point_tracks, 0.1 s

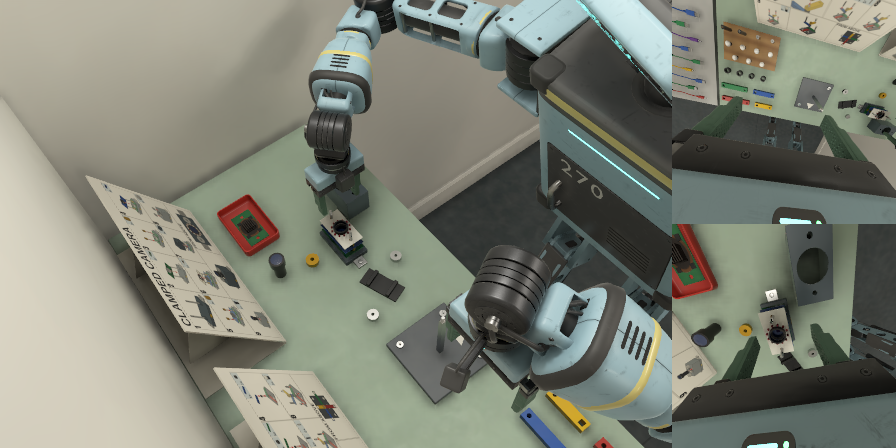R 6 -53 1334, 9 56 83, 81 -52 27, 72. L 194 183 825, 9 55 83, -58 -64 50, 110. Base. Camera 1208, -9 -55 -83
0: (332.8, 161.0, 1.235)
1: (319.9, 209.1, 1.322)
2: (355.6, 186.6, 1.347)
10: (496.5, 325.8, 0.726)
11: (451.7, 328.4, 0.857)
12: (522.3, 404.7, 0.793)
base: (0.000, 0.000, 0.000)

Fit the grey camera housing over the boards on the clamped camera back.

0: (334.4, 143.7, 1.262)
1: (321.9, 191.8, 1.349)
2: (356.8, 170.0, 1.373)
10: (496.6, 325.2, 0.726)
11: (451.8, 328.0, 0.858)
12: (522.4, 404.2, 0.793)
